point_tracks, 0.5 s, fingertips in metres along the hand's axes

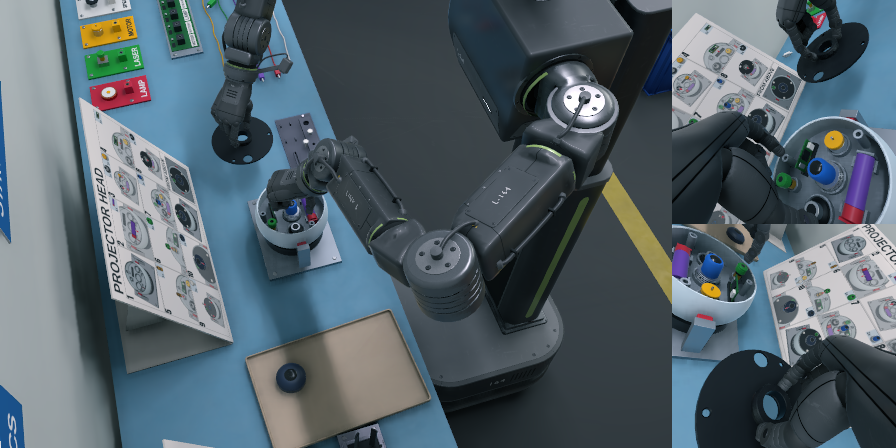R -187 -174 1425, -1 55 84, -37 77 -51, 22, tips 13 15 104, 13 60 106, 5 37 53, -9 34 48, -18 34 44. L -82 -37 1312, 0 55 84, 94 27 -18, 40, tips 12 -3 105, 12 -76 105, 5 -37 60, -8 -35 53, -18 -33 47. Base. Camera 1202, 0 -55 -83
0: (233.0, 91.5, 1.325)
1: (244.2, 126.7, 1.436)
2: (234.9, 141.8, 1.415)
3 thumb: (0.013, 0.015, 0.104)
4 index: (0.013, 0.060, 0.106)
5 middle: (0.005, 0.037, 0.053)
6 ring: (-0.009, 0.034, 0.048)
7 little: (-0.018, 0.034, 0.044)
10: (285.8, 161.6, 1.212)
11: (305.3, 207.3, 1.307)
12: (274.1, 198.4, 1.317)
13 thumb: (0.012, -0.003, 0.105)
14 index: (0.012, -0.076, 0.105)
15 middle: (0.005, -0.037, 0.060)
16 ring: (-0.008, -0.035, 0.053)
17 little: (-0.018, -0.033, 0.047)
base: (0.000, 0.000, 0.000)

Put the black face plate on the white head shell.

0: (258.5, 116.2, 1.259)
1: (270.0, 155.8, 1.363)
2: (257.9, 162.2, 1.355)
3 thumb: (0.013, 0.023, 0.103)
4 index: (0.014, 0.051, 0.104)
5 middle: (0.005, 0.038, 0.052)
7 little: (-0.018, 0.035, 0.043)
10: (286.7, 208.8, 1.163)
11: (308.2, 245.7, 1.265)
12: (273.2, 250.7, 1.260)
15 middle: (0.005, -0.037, 0.062)
16 ring: (-0.008, -0.034, 0.055)
17 little: (-0.018, -0.033, 0.050)
